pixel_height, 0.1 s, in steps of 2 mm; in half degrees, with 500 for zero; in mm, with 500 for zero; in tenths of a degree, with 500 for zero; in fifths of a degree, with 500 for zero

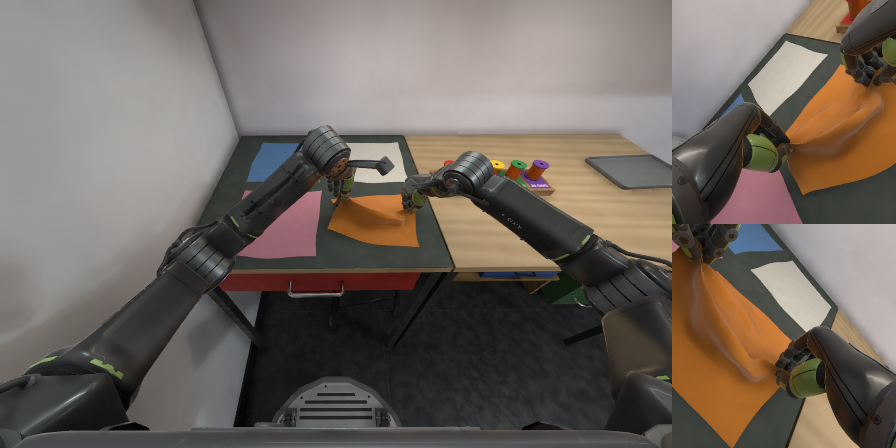R 203 460 458, 0 100 2, -24 -2 97, 0, tips 16 42 122, 21 57 125, 4 58 125, -13 54 122, -28 55 109. L 25 414 457, 0 100 1, -24 1 -97, 0, tips 16 -46 121, 16 -60 126, 4 -54 123, -12 -51 122, -27 -53 110. Base. Head 0 49. Camera 1323, 0 75 66, 100 0 0

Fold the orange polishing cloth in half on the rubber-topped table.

R410205437500500500499t500508497i500494498m500498499r500500500l500500500 L345195455500500500500t503478488i503522491m500505498r500500500l500500500 B500500500
